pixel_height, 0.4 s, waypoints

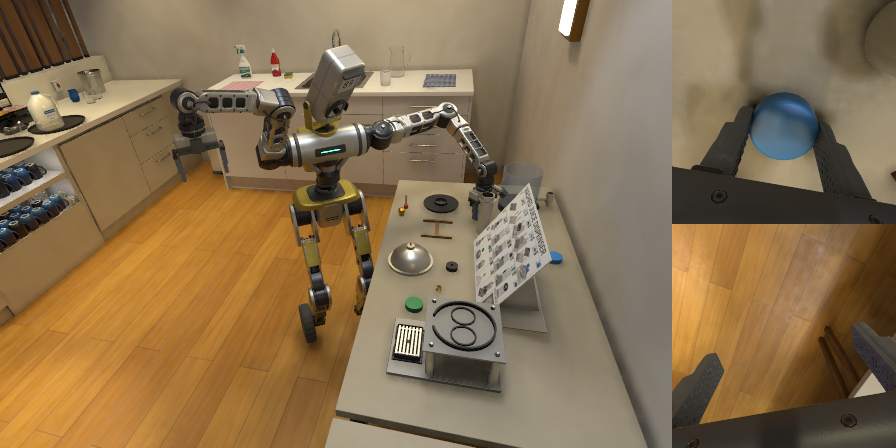R -420 479 1042, 0 100 0, 94 0 35, 110. L 531 922 1396, 0 100 -1, -90 0 -43, 52. Base. Camera 941, -4 55 83, 100 8 0

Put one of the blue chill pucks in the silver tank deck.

L479204066500499500490 B500500500
